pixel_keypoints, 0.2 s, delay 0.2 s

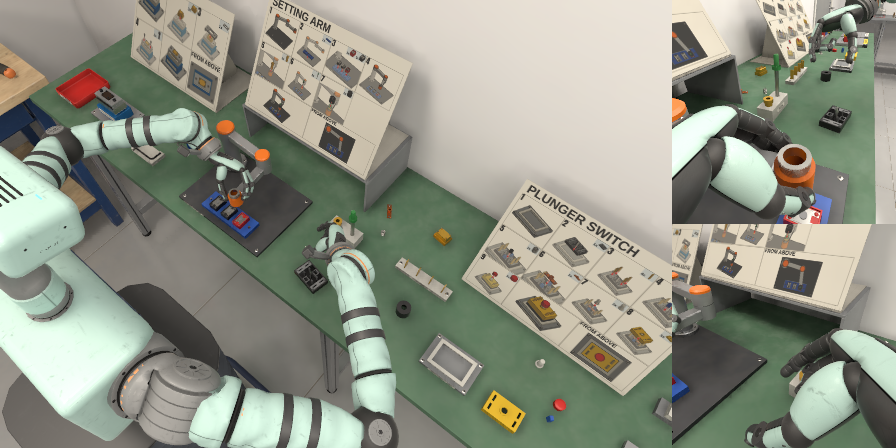R -49 36 1094, -62 14 77, 42 -77 48, 35, tips 13 7 105, 12 72 106, 5 36 62. L -249 -69 1194, 6 97 24, -100 7 -4, 31, tips 13 -17 104, 20 -59 105, 6 -63 106. Base. Camera 1089, 0 -53 -85

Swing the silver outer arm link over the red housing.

R511512500473534502482510499t500500500i500501500m500500499 L394385499393458500406457499t503468488i498517495m499517494 B500500500
